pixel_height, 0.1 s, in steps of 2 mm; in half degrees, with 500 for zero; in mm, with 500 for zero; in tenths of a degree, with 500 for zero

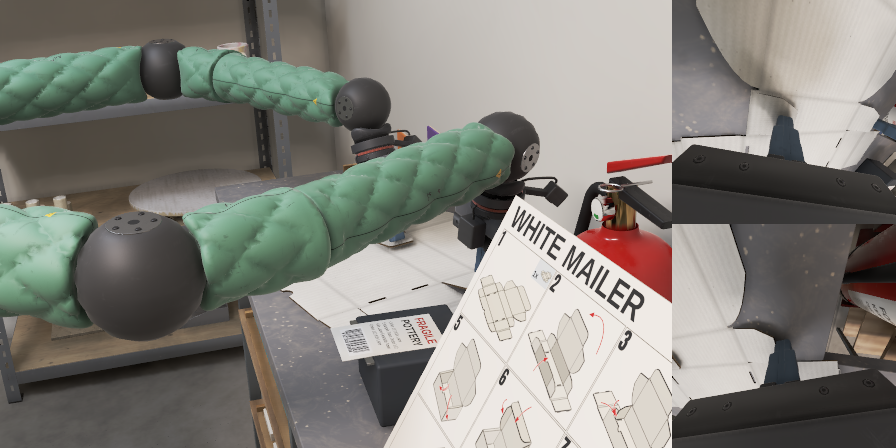R 167 514 1078, -9 98 16, 47 19 -86, 0. L 59 509 1280, 18 92 -33, 44 -38 -81, 0. Base. Camera 1331, -3 36 93, 100 7 0

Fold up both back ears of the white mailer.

R479273416516499508500 L395236408500500500501 B500500500
